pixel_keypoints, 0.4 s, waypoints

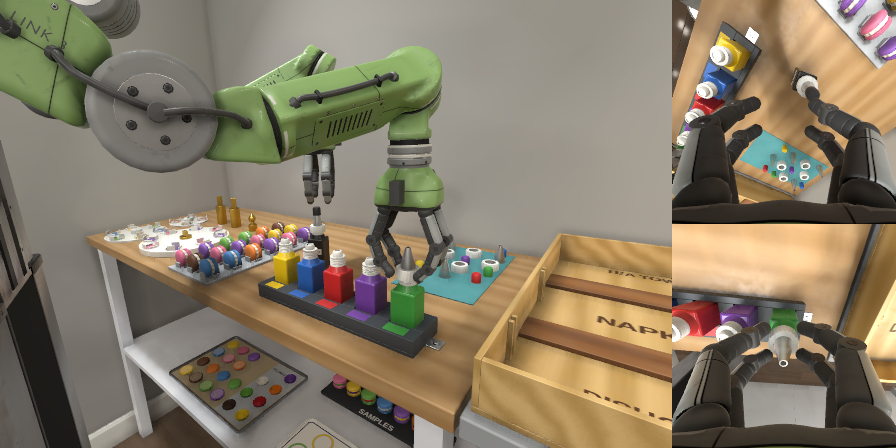R 108 63 515, 5 97 25, 84 10 -53, 28, tips 19 -22 146, 18 22 147, -18 22 147, -18 -22 147. L -33 -65 757, 4 97 25, 8 -25 96, 52, tips 19 34 146, 18 -34 146, -18 -34 146, -18 34 146. Base. Camera 1170, -4 -97 -25

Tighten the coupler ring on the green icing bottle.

R571445501564561490578566512t500509500i500492500m500490500r500508500 L481371500486450504482459496t500501500i500500500m500500500r500501500 B500500500
